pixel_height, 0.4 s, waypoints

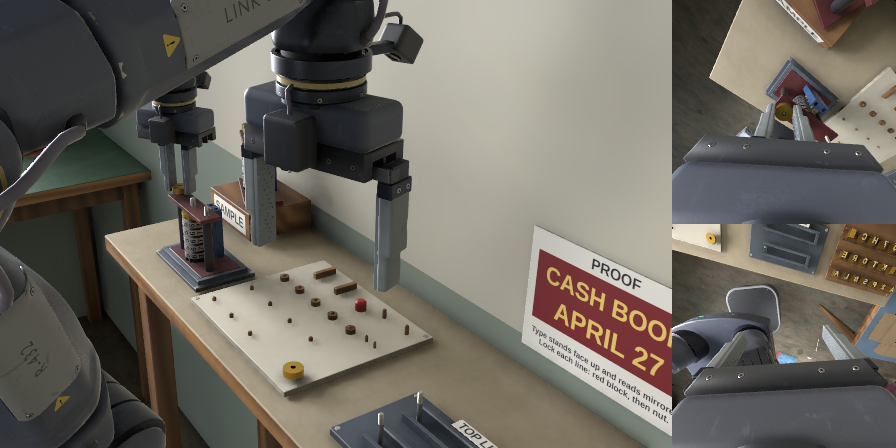R -10 267 555, 0 100 0, 78 0 -62, 110. L -239 452 1169, 0 100 0, 91 0 -42, 25. Camera 567, 0 41 91, 100 0 0

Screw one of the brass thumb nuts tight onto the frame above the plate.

R321248300500500500500 L180183114500603500476
